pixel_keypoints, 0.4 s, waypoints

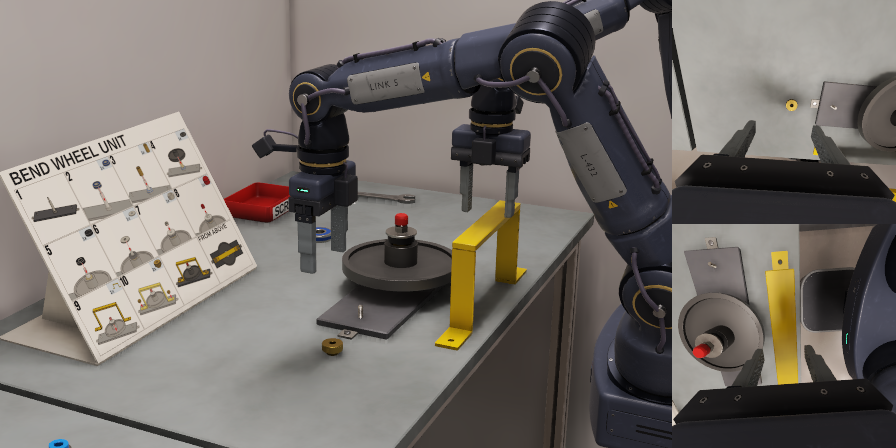R 235 -28 1605, 0 95 32, 90 13 -41, 58. L -17 40 1428, 1 94 33, 45 -30 84, 80. Base. Camera 1527, -1 -94 -33

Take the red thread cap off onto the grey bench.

R646332541613440533675442548 L486417500 B500500500
